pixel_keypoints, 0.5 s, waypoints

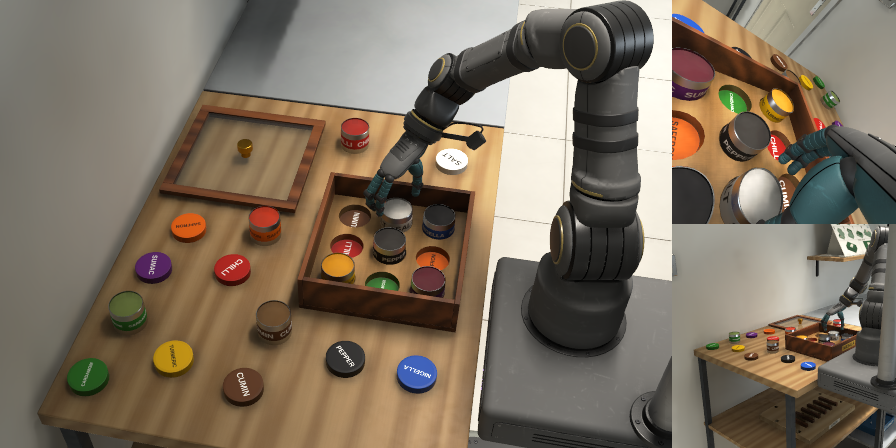R 99 -40 1424, 0 70 71, -84 39 -38, 62, tips 13 2 105, 19 77 106, 3 76 106. Base. Camera 1887, -1 -70 -72

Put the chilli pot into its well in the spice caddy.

R542302540563376535516397540t500497500i499503500m500504500 B500500500
